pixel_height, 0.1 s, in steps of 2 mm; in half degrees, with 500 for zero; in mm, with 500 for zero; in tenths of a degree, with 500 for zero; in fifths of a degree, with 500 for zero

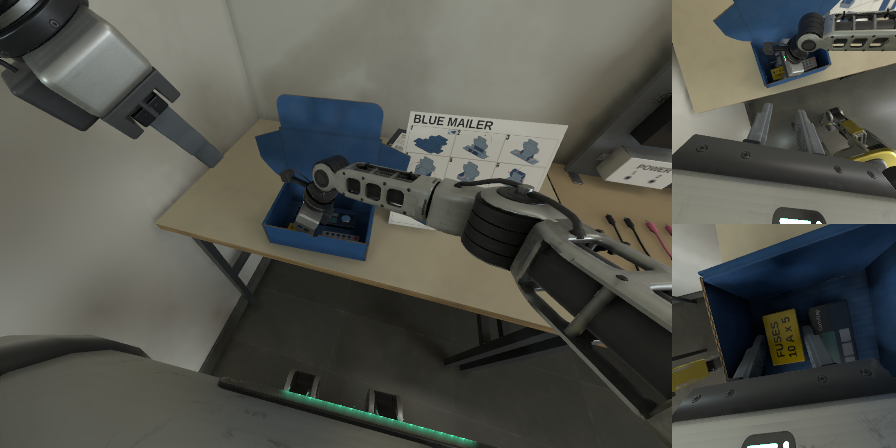R -93 471 353, -41 91 3, 23 7 97, 51. L -152 140 221, 20 91 35, 74 9 -67, 33. Base. Head 12 52. Camera 1293, 0 78 62, 100 0 0

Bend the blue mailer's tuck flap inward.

R298224422500500500503 L210134576498511502500 B500500500 E500499
